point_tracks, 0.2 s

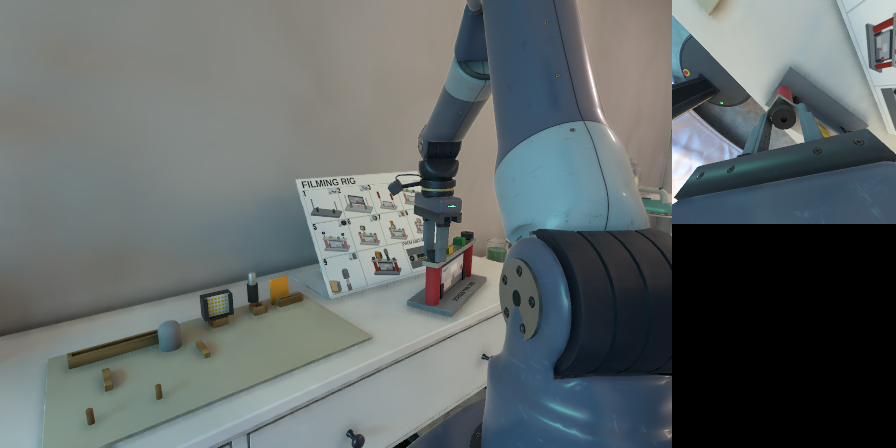R 204 60 772, 1 98 21, -24 -20 95, 39. Base. Camera 1263, -1 -98 -21
0: (436.1, 194.2, 0.746)
1: (440.9, 255.7, 0.744)
2: (426.8, 248.0, 0.799)
base: (0.000, 0.000, 0.000)

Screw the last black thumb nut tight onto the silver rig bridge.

0: (435.5, 194.0, 0.745)
1: (438.8, 254.6, 0.750)
2: (427.9, 248.5, 0.793)
